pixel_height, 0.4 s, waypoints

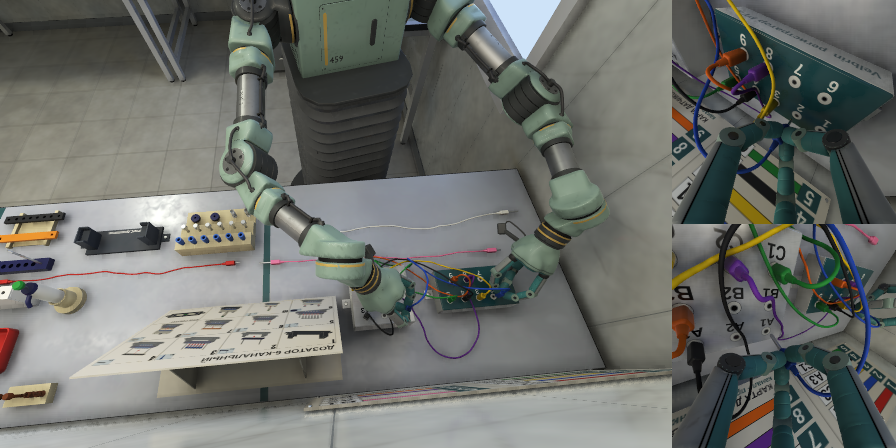R 143 648 128, 58 79 -18, 76 -61 -24, 3, tips 0 -6 141, 11 3 143, -11 3 143. L 384 692 176, -36 79 -50, 46 61 64, 3, tips 0 5 141, 11 -3 143, -11 -3 143. Base. Camera 777, 0 89 45, 100 0 0

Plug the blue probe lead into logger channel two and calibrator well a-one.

R404307131500500500507t500502499i471494479m527493481 L502290085500500500506t500490494i475511483m525511484 B500500500
